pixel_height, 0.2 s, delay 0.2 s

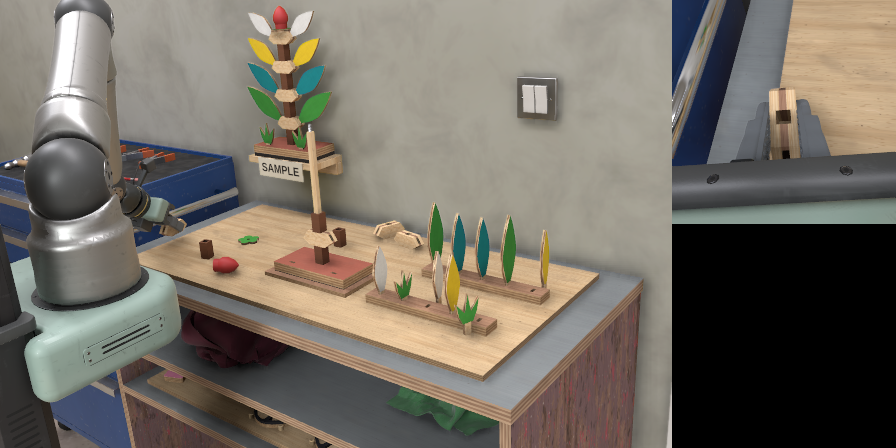R -415 543 1608, 38 64 67, 87 0 -50, 21. Base. Camera 593, -3 33 94, 100 8 0

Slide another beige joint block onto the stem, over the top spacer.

R186201112500529500479
